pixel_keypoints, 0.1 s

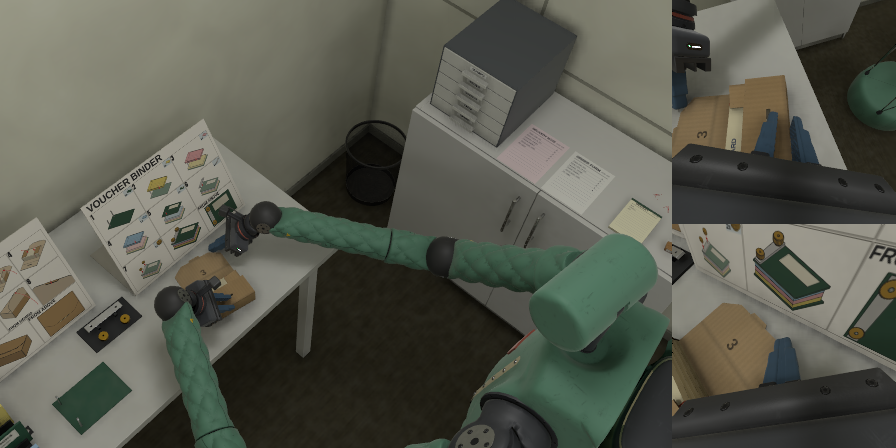R -346 66 2167, -75 40 52, -4 -82 57, 0. L -286 208 2025, 51 7 86, 36 88 -29, 18. Base. Camera 1848, 7 -57 -82

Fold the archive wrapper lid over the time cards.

R407508500377538500378529500 L361617501394624501390608500 B500500500
